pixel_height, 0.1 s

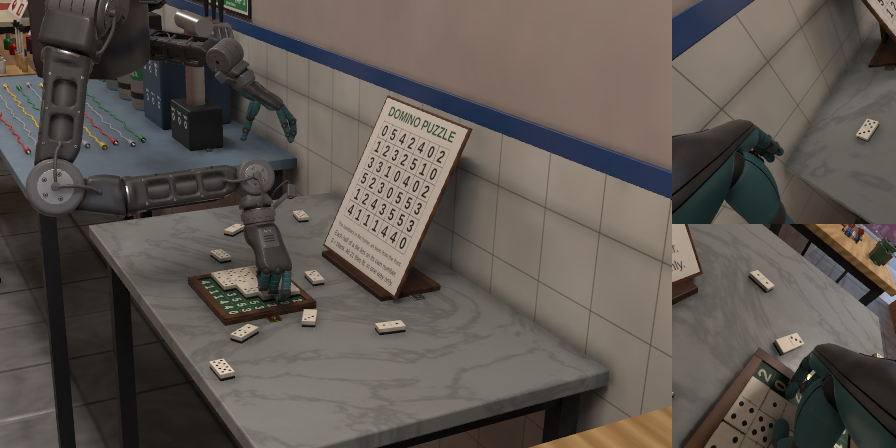R -108 736 1654, -11 97 19, 44 22 -87, 16, tips 17 26 107, 17 67 108, 7 45 62, -11 43 56. L -160 600 2306, 0 100 0, -100 0 6, 96, tips 15 12 123, 21 -106 124, 4 -106 125, -13 -107 122. Camera 755, 1 34 94, 100 -2 0

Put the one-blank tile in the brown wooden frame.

R271287030500499500504t500498500i499503500m500499506r501498505 L266136155
